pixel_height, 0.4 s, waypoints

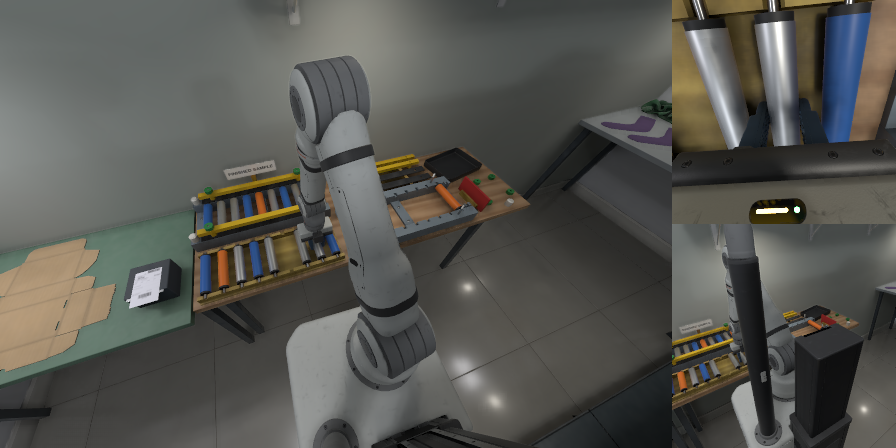R -70 718 458, 0 100 0, 94 0 33, 31. Base. Camera 740, 0 79 61, 100 0 0

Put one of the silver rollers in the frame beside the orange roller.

R316234080500500500490
